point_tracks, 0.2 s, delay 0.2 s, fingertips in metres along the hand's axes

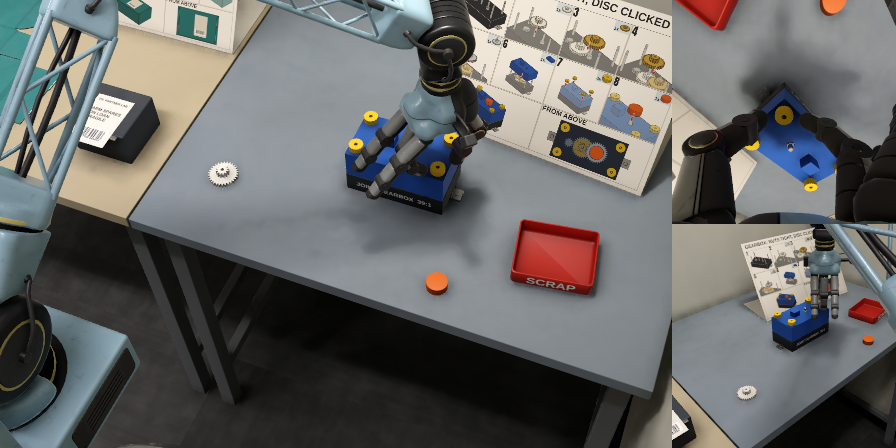R 167 -104 1515, 7 59 80, -94 32 -16, 38, tips 0 -32 176, 30 124 157, 0 29 178, -30 125 157. Base. Camera 1291, -6 -59 -80
0: (439.0, 107.9, 1.418)
1: (453.6, 153.5, 1.519)
2: (420.8, 164.4, 1.510)
3 thumb: (0.000, -0.032, 0.176)
4 index: (0.030, 0.124, 0.157)
5 middle: (0.000, 0.029, 0.178)
6 ring: (-0.030, 0.125, 0.157)
base: (0.000, 0.000, 0.000)

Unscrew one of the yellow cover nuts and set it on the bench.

0: (438.8, 111.5, 1.423)
1: (450.6, 157.1, 1.524)
2: (423.3, 166.2, 1.516)
3 thumb: (0.000, -0.026, 0.175)
4 index: (0.030, 0.122, 0.159)
5 middle: (0.000, 0.021, 0.176)
6 ring: (-0.030, 0.122, 0.159)
